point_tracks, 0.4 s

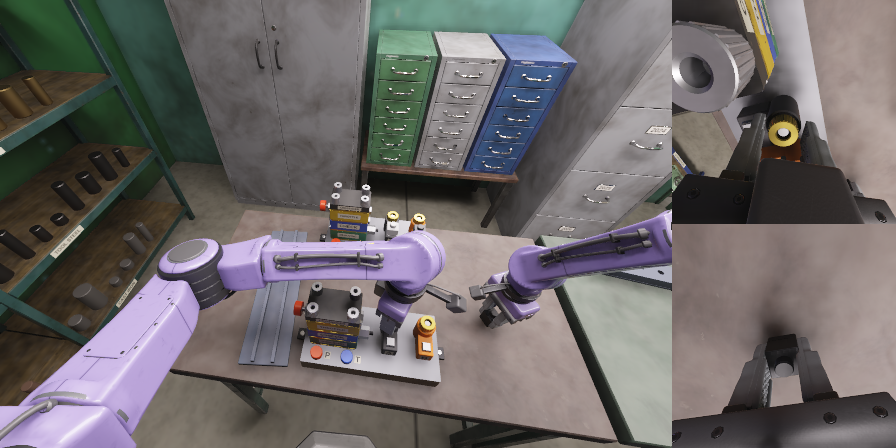R 372 220 672, 0 67 74, -29 -71 64, 29. L 116 192 575, 0 67 74, 55 -62 56, 40. Base. Camera 669, 0 -67 -74
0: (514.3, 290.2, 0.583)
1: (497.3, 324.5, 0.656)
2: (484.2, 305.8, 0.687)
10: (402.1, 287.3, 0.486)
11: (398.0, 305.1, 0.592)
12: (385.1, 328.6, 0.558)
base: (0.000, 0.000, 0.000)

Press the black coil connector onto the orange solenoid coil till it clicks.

0: (515.2, 288.5, 0.575)
1: (496.6, 321.3, 0.652)
2: (485.8, 306.4, 0.677)
10: (402.6, 286.2, 0.483)
11: (387.2, 302.4, 0.592)
12: (397.5, 330.0, 0.553)
